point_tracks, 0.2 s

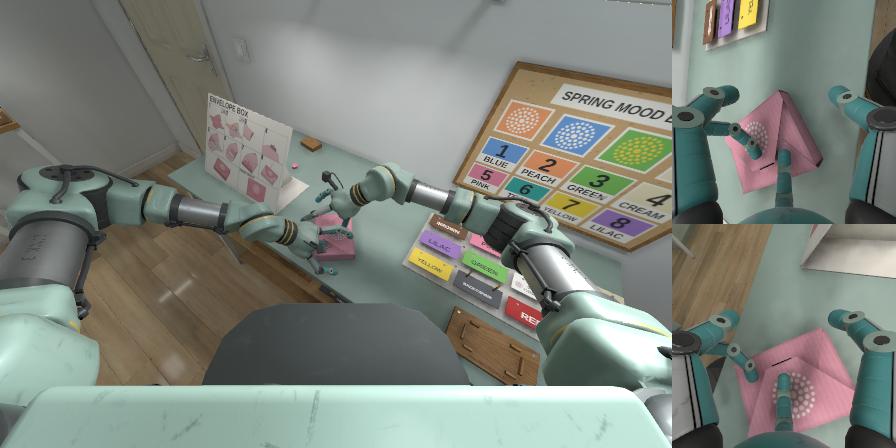R -51 -23 683, -71 33 62, 60 -19 78, 104, tips 0 -60 147, 52 30 147, -53 30 147. L -4 74 632, 70 33 63, -4 91 -42, 105, tips 0 60 147, 52 -30 147, -52 -30 147. Base. Head 0 52. Camera 620, 0 -61 -79
0: (347.4, 200.0, 0.608)
1: (303.7, 218.9, 0.635)
2: (330.6, 212.3, 0.732)
3: (0.000, -0.060, 0.147)
4: (0.052, 0.030, 0.147)
5: (-0.053, 0.030, 0.147)
10: (299.5, 236.9, 0.557)
11: (332.5, 271.1, 0.606)
12: (334.6, 228.9, 0.659)
13: (0.000, 0.060, 0.147)
14: (0.052, -0.030, 0.147)
15: (-0.052, -0.030, 0.147)
base: (0.000, 0.000, 0.000)
head: (0.000, 0.907)

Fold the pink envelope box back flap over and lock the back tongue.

0: (347.3, 201.1, 0.612)
1: (303.7, 219.9, 0.638)
2: (330.7, 213.1, 0.736)
5: (-0.053, 0.031, 0.147)
10: (299.7, 237.2, 0.557)
11: (332.7, 271.7, 0.606)
12: (334.8, 229.0, 0.660)
13: (0.000, 0.060, 0.146)
14: (0.053, -0.031, 0.147)
15: (-0.054, -0.030, 0.146)
head: (-0.002, 0.906)
